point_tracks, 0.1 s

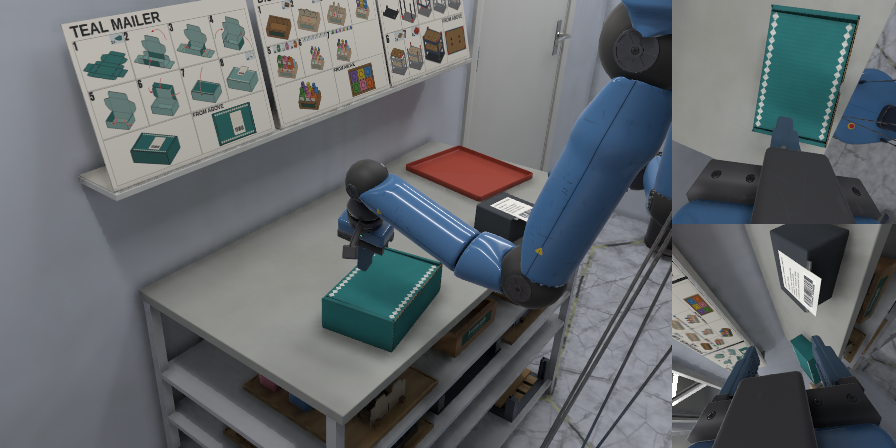R 526 -79 1560, -91 20 35, 27 95 16, 76. L 57 74 1285, 2 66 75, 86 38 -35, 0. Base. Camera 840, 0 -88 -48
0: (609.5, 178.7, 1.517)
1: (551.6, 170.5, 1.552)
2: (560.3, 209.1, 1.567)
10: (365.0, 220.2, 1.194)
11: (368.4, 262.7, 1.281)
12: (359.4, 258.7, 1.288)
base: (0.000, 0.000, 0.000)

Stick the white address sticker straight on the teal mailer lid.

0: (609.3, 178.4, 1.517)
1: (551.4, 170.6, 1.553)
2: (560.3, 209.2, 1.568)
10: (365.0, 220.3, 1.194)
11: (368.4, 262.9, 1.281)
12: (359.5, 258.8, 1.288)
